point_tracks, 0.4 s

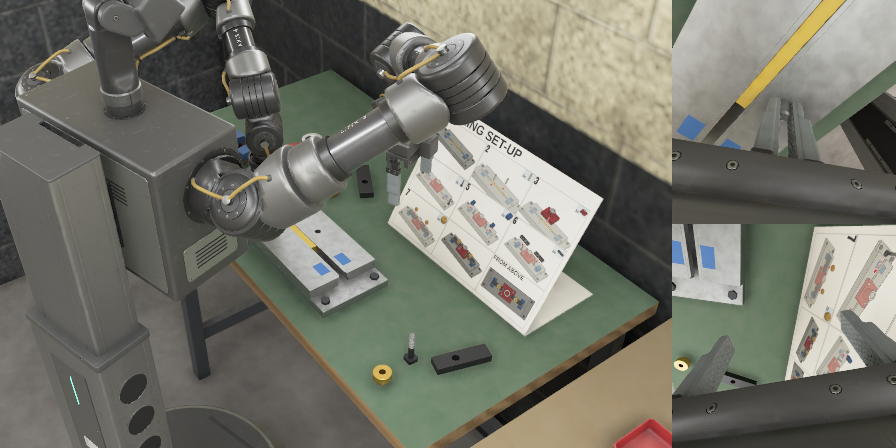R 140 -79 1614, 1 77 64, 55 -54 64, 110. L -132 -15 1752, 2 77 64, -43 58 -69, 10. Base. Camera 1163, -1 -77 -64
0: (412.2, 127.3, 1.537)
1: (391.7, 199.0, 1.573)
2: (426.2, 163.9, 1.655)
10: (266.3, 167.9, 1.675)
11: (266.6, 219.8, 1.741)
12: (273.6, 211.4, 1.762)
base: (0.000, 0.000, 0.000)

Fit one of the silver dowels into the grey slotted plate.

0: (412.2, 127.2, 1.538)
1: (391.7, 198.8, 1.573)
2: (426.1, 163.8, 1.656)
10: (266.1, 168.6, 1.677)
11: (264.4, 222.9, 1.738)
12: (275.4, 209.7, 1.770)
